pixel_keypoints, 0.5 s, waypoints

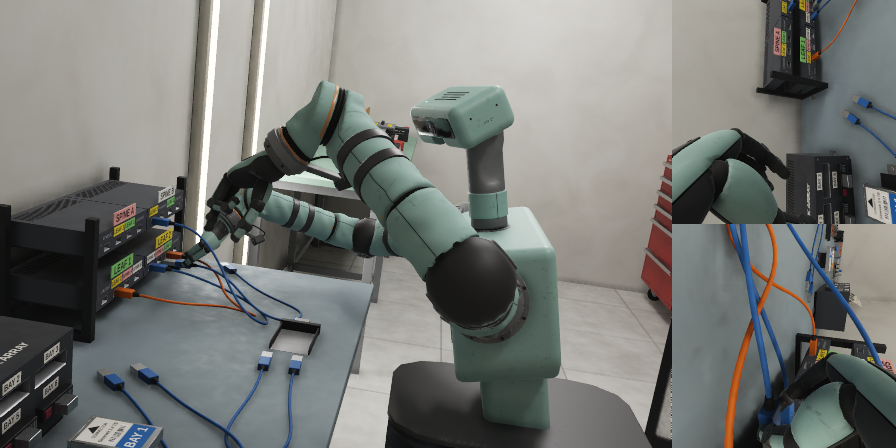R -321 81 1600, -77 59 24, -13 22 -97, 6, tips 14 25 104, 14 51 105, 5 37 53. L -145 5 964, -43 89 -16, 73 24 -63, 26, tips 13 -13 105, 13 -66 106, 5 -37 62. Base. Camera 561, 11 -97 -23

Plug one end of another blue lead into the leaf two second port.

R389506501350552499347556503t502515495i502486494m500500500 L429384500398510502378499499t500499500i500500500m500500500 B500500500
